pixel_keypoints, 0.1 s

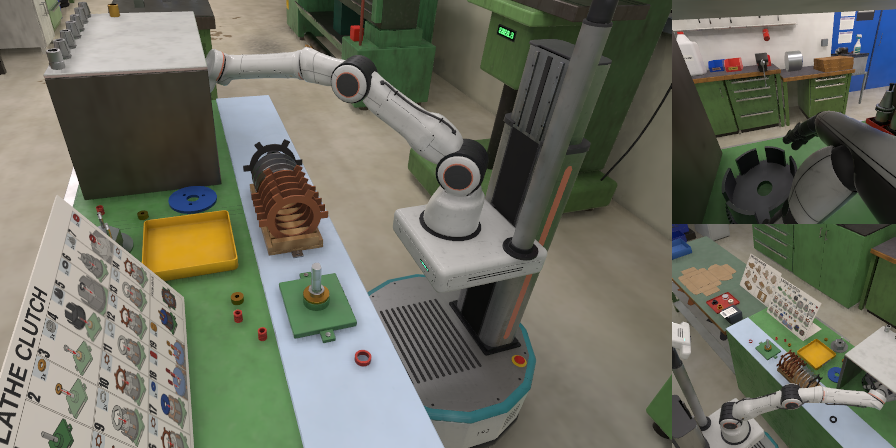R -524 -228 1309, -23 97 -5, -97 -23 10, 136, tips 21 -16 175, 34 148 177, 9 149 178, -14 57 94, -30 55 85. Base. Camera 1498, 4 -81 -59

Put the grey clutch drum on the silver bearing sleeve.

R321319496335390496285371497t500500500m500500500r500500500l500500500 B500500500
